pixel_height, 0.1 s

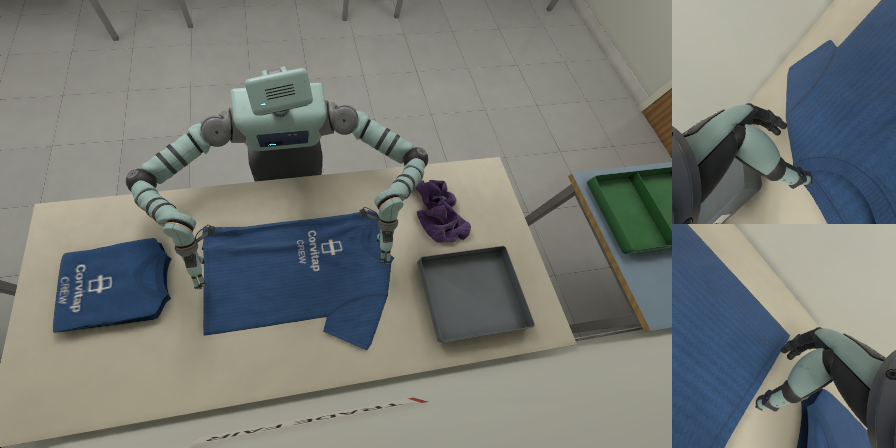R -373 1111 293, 0 100 1, 16 1 -99, 67, tips 12 -1 105, 18 79 106, 3 79 106. L 229 1111 387, 0 100 1, -15 -1 99, 68, tips 13 1 104, 18 -80 105, 3 -79 105. Base. Camera 1202, 6 92 40, 100 -6 0

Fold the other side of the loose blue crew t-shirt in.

R202282088499500500499t500500500i500500500m500500500 L381258088499500500501t500500500i500500500m500500500 B500500500
